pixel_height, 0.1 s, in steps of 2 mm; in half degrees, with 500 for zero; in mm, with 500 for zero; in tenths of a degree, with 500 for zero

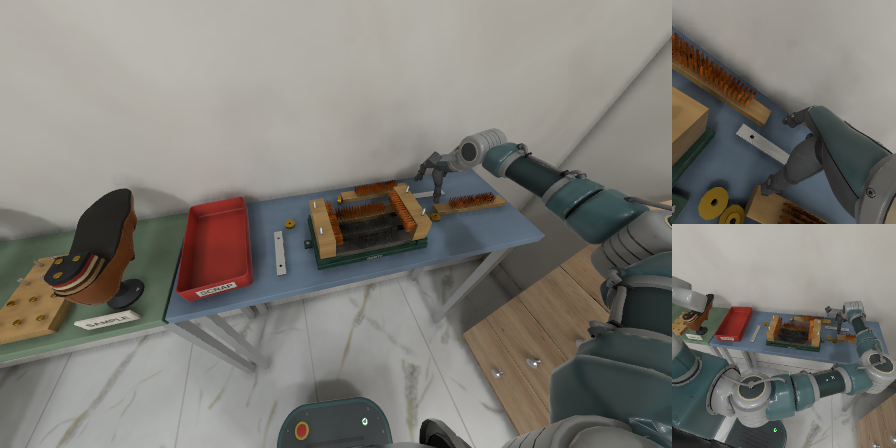R 292 462 566, 0 100 0, -24 0 97, 96, tips 16 -11 123, 23 102 126, 6 105 126, -10 40 66, -21 39 59. Base. Camera 1299, 0 75 66, 100 0 0

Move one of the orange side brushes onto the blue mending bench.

R427186420500499500498t499506501i500499500m500498500r500500500l500500500 B500500500
